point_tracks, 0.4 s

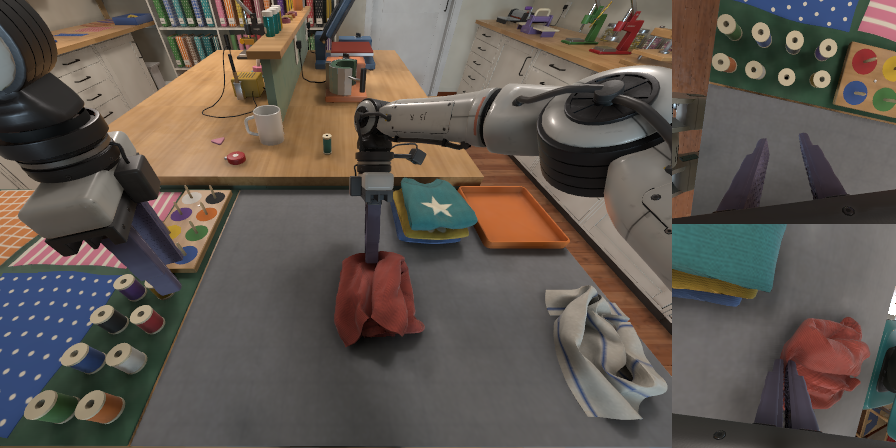R 71 64 506, 0 97 23, 1 23 -97, 4. L -227 62 340, 0 70 71, -36 -67 65, 41. Base. Head 0 46. Camera 1257, 0 -70 -72
0: (372.1, 195.3, 0.478)
1: (369.5, 252.5, 0.517)
2: (371.2, 256.6, 0.494)
10: (111.6, 201.3, 0.254)
11: (169.9, 251.9, 0.360)
12: (166.2, 287.1, 0.320)
base: (0.000, 0.000, 0.000)
head: (-0.001, 0.798)

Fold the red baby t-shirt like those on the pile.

0: (372.7, 193.6, 0.478)
1: (369.0, 249.7, 0.525)
2: (371.8, 256.2, 0.488)
head: (-0.001, 0.800)
